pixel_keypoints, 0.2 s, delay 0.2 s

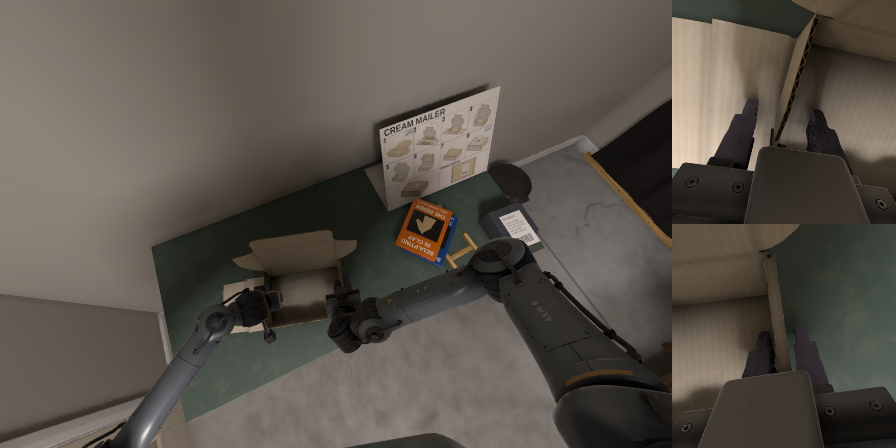R 21 187 837, -1 -33 94, 98 -20 -5, 23. L -203 231 841, -3 17 99, 99 -16 6, 50. Base. Head -8 68. Camera 885, 0 -37 -93

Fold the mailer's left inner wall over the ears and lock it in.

R507626501 L424617500
